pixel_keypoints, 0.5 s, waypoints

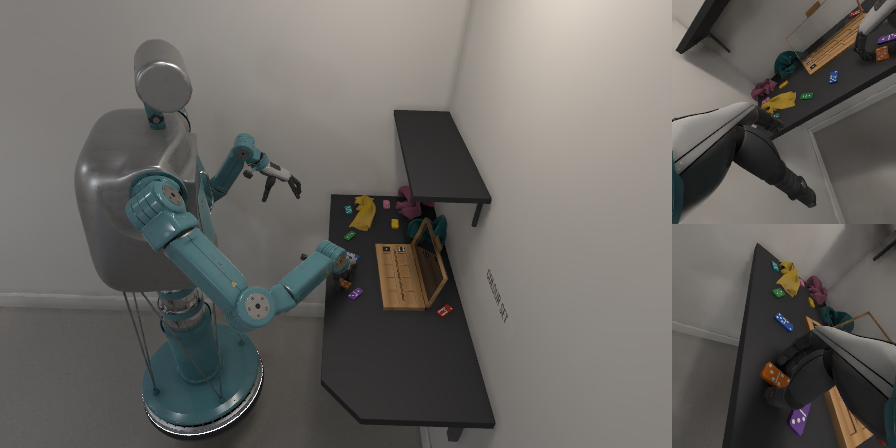R 23 180 1311, -2 79 62, 53 -51 67, 40, tips 15 19 124, 21 74 125, 4 74 125. L -191 -94 1436, -3 79 61, -97 13 -21, 96, tips 15 12 123, 21 -106 124, 4 -106 125. Base. Camera 961, 3 -79 -61

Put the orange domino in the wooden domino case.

R508541500503588505509577495t500508500i500489500m500489500 L443413500
